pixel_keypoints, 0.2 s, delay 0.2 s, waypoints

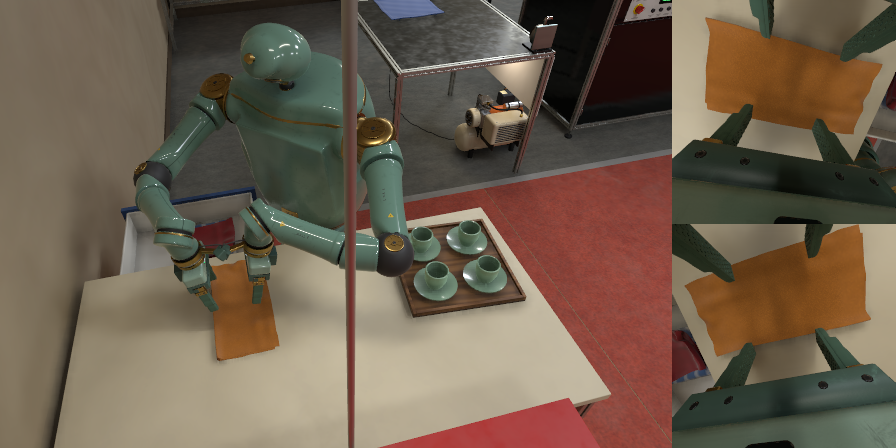R -298 161 1139, 19 68 71, 23 67 -71, 84. L -199 146 1151, -17 74 65, -25 -67 70, 84. Base. Camera 1774, -2 -72 -69

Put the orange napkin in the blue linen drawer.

R358554504377576504378626504 L422538505416566504421614504 B500500501
